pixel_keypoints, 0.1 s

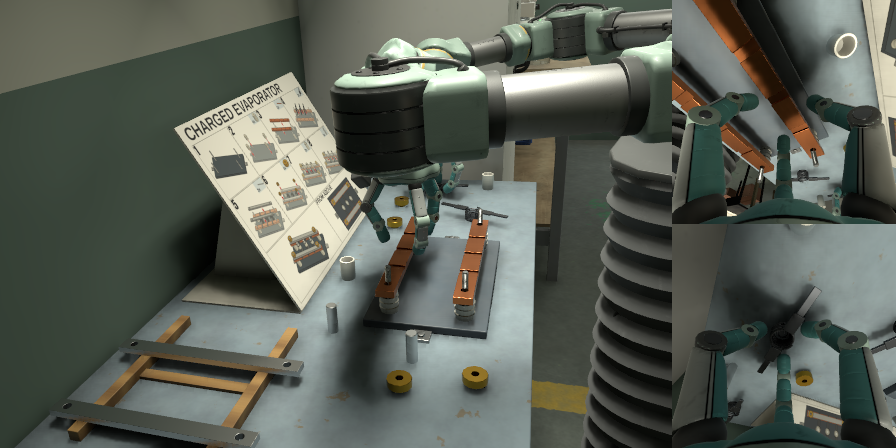R 202 -84 1211, 8 92 40, -30 40 -87, 45, tips 0 -30 146, 26 15 147, -26 15 146. L 109 16 891, 9 92 38, -95 -4 32, 62, tips 0 37 146, 35 -21 146, -34 -20 147. Base. Camera 1289, -8 -92 -39

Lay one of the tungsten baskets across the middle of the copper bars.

R597351500600429502595447498t500500500i500500500m500500500 L568376489546491489597494490t500500500i497502500m502501500
